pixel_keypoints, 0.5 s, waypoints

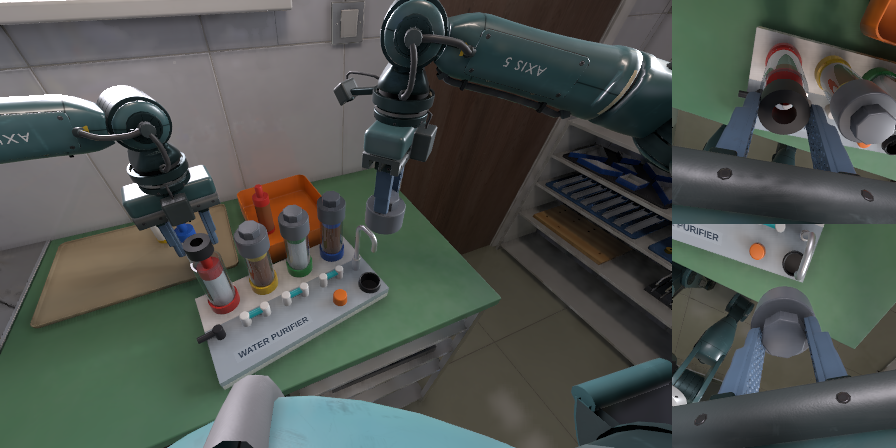R 77 -42 428, 0 73 68, 46 -60 65, 37. L -232 30 473, 0 73 69, 85 -37 39, 42. Base. Camera 1361, 0 -73 -68

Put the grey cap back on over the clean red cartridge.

R562340499544470507555445492 L341466560383536546351555553 B500500500
